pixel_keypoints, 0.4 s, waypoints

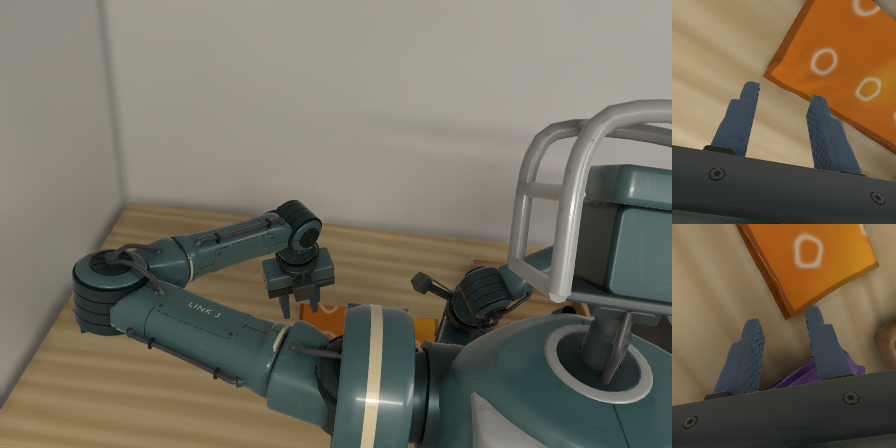R 177 207 1111, -19 51 84, 34 -76 55, 34. L -63 145 1123, -1 69 73, 96 -20 21, 39. Base. Camera 1675, 8 -82 -57

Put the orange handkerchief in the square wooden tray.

R627629504595695498605654503 L468545512482618502447613512
